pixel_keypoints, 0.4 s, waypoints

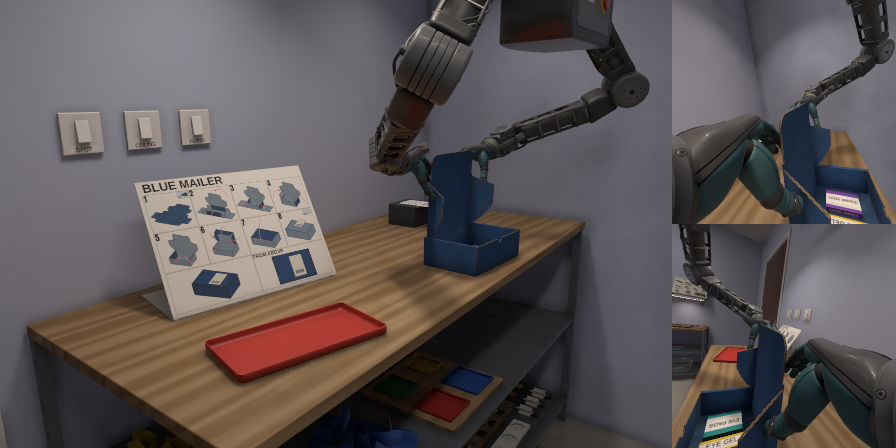R 375 -128 1446, -26 89 -38, -90 -36 -25, 71, tips 15 3 124, 21 89 125, 4 90 125, -12 90 122. L 244 -99 1311, 57 68 47, -11 63 -77, 71, tips 15 -3 124, 21 -89 125, 4 -90 125, -13 -89 121. Base. Camera 1194, -2 -97 -23

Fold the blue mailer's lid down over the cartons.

R643388479650450476627432472t501501500i500500500m500500500r500500500 L584400497609465497611435490t501499500i500500500m500500500r500500500 B500500500
